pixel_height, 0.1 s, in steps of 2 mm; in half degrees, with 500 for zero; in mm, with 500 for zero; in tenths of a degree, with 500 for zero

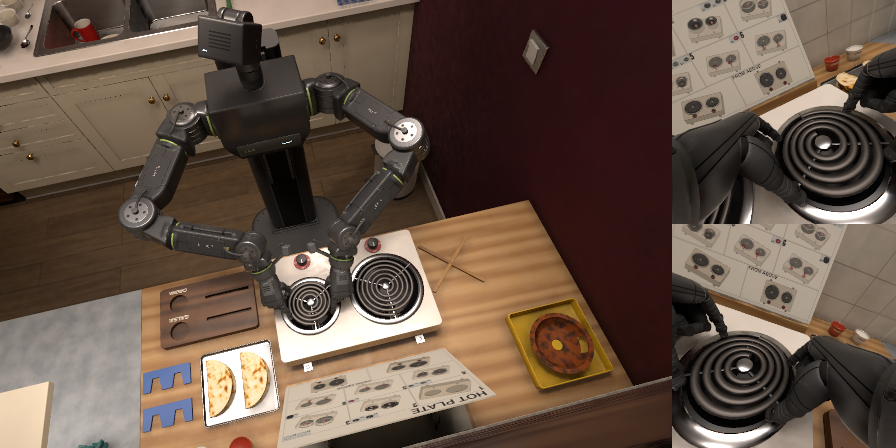R -185 1077 376, 37 93 4, 5 2 -100, 40, tips 6 6 105, 9 80 106, 5 38 53, -8 36 46, -19 35 42. L -82 1078 388, -35 93 -7, -24 -2 97, 48, tips 8 2 105, 9 -80 106, 5 -37 53, -8 -36 47, -18 -35 43. Base. Camera 2030, -5 87 50, 100 6 0

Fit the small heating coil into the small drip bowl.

R292302475497499498485t512517500i503480502r500499500l500500500 L326298475496500500485t513481502i503523501m500500500r500500500l500500500 B500500500
